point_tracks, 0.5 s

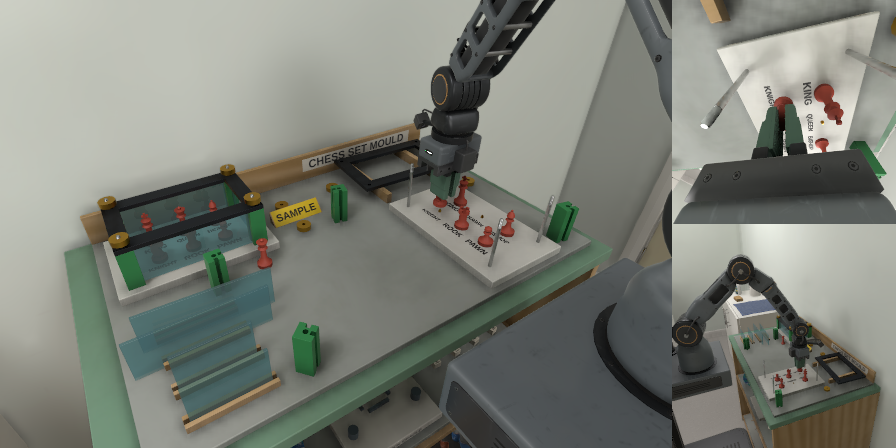R 199 -66 795, 1 81 59, 85 -31 42, 8. Base. Camera 495, -1 -81 -58
0: (452.1, 126.4, 0.724)
1: (436.5, 189.4, 0.789)
2: (447.8, 185.3, 0.801)
base: (0.000, 0.000, 0.000)

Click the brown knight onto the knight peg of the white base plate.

0: (452.2, 132.3, 0.734)
1: (437.9, 193.7, 0.799)
2: (445.9, 190.8, 0.808)
